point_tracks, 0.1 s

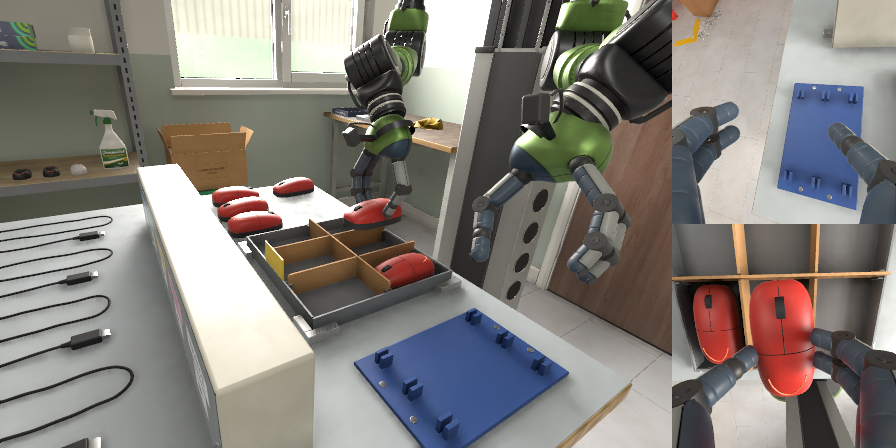R 71 -36 636, -13 92 36, -58 -37 73, 44, tips 0 -30 144, 12 30 146, -12 31 146. L 185 29 345, -37 91 -20, -59 -7 81, 79, tips 0 49 146, 12 -48 146, -12 -48 147. Camera 333, 4 -91 -41
0: (387.8, 134.3, 0.593)
1: (387.6, 209.0, 0.612)
2: (364.0, 197.3, 0.659)
3: (0.000, -0.030, 0.144)
4: (0.012, 0.030, 0.146)
5: (-0.012, 0.031, 0.146)
10: (558.3, 145.1, 0.369)
11: (479.9, 246.7, 0.385)
12: (586.7, 260.6, 0.305)
13: (0.000, 0.049, 0.146)
14: (0.012, -0.048, 0.146)
15: (-0.012, -0.048, 0.147)

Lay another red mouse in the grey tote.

0: (388.7, 145.0, 0.590)
1: (385.5, 217.8, 0.618)
2: (368.8, 207.4, 0.656)
3: (0.000, -0.001, 0.134)
4: (0.012, 0.006, 0.140)
5: (-0.012, 0.007, 0.139)
10: (558.2, 145.0, 0.369)
11: (479.6, 246.4, 0.386)
12: (586.8, 260.3, 0.305)
14: (0.012, -0.048, 0.147)
